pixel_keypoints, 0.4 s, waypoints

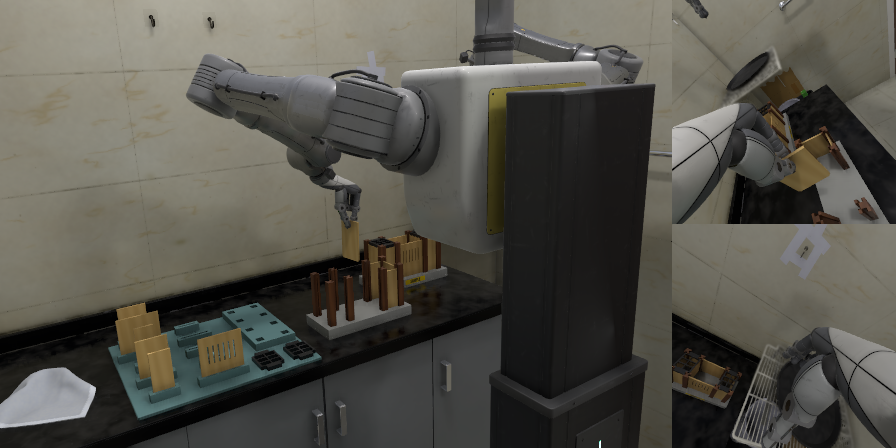R 377 -327 1638, 5 97 25, -39 -21 90, 104, tips 9 -10 133, 25 112 135, 7 113 135, -11 113 131. L 37 -4 1480, 10 96 28, -77 25 -59, 0, tips 17 -44 134, 18 -57 136, 7 -49 68, -11 -46 60. Base. Camera 647, -5 -97 -25

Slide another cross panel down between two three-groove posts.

R624274500 L530431511531497510539493511t503473487i505528486m500501500r500501501 B500500500
